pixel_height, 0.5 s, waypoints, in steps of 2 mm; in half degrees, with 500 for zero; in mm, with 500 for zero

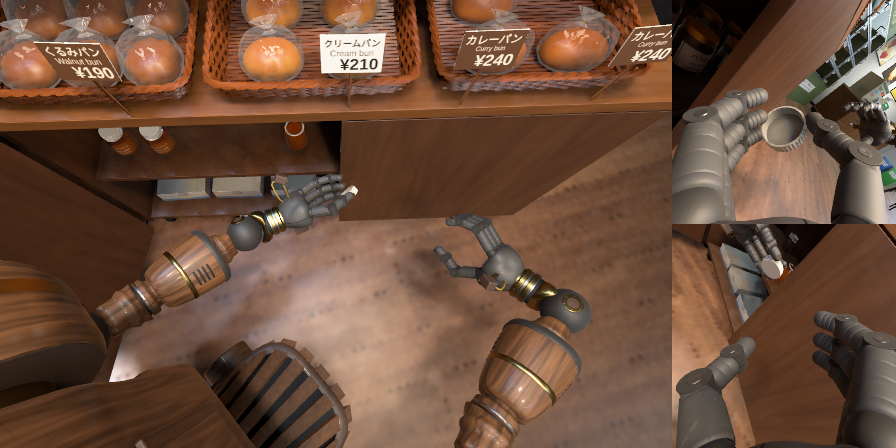R 233 706 182, -70 31 65, 28 -71 65, 59, tips 0 -39 145, 23 37 146, 0 37 146, -23 37 146. L 14 747 298, 91 0 42, 32 -66 -68, 37, tips 0 30 145, 23 -24 146, 0 -24 146, -23 -28 147. Camera 1254, 0 96 29, 100 0 0

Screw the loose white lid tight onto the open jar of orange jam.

R432214280507518538501t500499500i500501500m500501500r500501500 L385195271497520454498t500498500i500501500m500501500r500504499
